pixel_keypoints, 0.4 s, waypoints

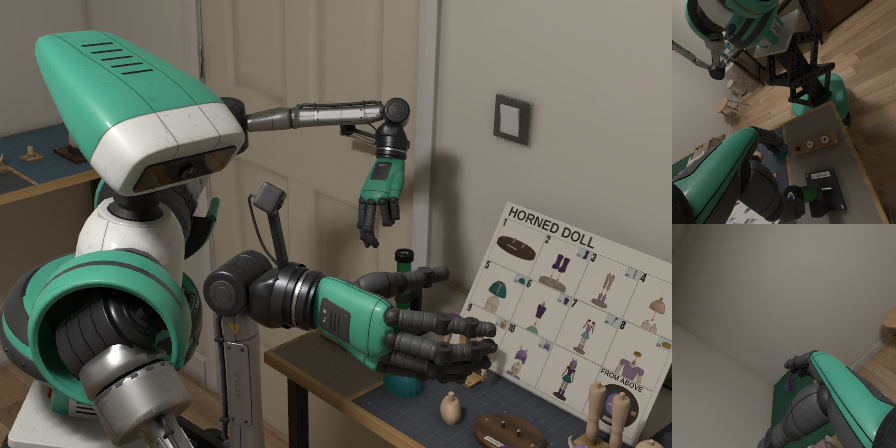R 118 76 955, 97 -8 25, 26 44 -86, 96, tips 15 -12 123, 21 106 124, 4 106 125, -13 107 122, -28 104 102. L 85 11 1895, 17 87 46, 46 -48 74, 70, tips 15 -4 125, 23 -89 126, 7 -89 125, -10 -41 66, -21 -39 59. Base. Camera 1003, 0 -91 -41

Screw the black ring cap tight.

R501636500600574500644666500 L500416490524473495513518492t500501500i500500500m500500500r500500499l500500500 B500500500
